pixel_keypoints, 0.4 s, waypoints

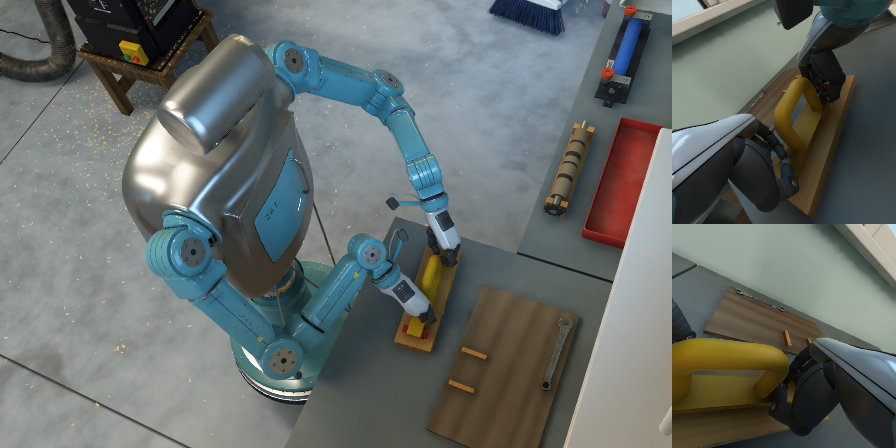R 197 198 1552, 32 43 84, 55 64 -54, 2, tips 18 34 106, 18 58 108, 7 44 63. L 247 80 1613, 4 62 78, -55 -64 54, 2, tips 17 -34 106, 19 -58 108, 7 -44 63. Base. Camera 1473, -16 -51 -84

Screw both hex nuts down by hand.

R575605497580624500591633500t500497500i500503500m500500500 L605500502598546500608554500t500503501i500497500m500500500 B500500500
